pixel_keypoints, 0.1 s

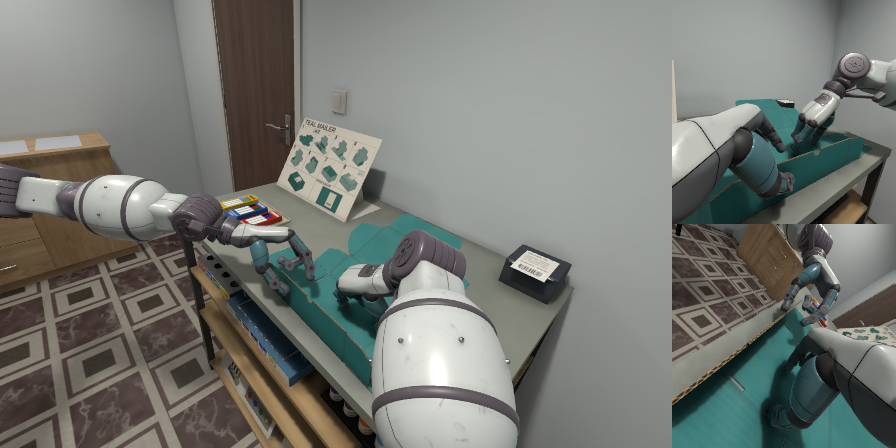R 56 194 665, 9 75 65, -76 -37 54, 44, tips 21 15 153, 22 104 154, 8 54 93. L -89 123 678, 48 88 -2, -85 46 -24, 22, tips 19 -30 153, 22 -91 155, 8 -54 93. Base. Camera 509, 5 -87 -48

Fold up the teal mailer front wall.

R524588511540655503514629510t501491500i501498501m500500500 L423515526437596510457580510t499502500i500500500m500500500 B500500500
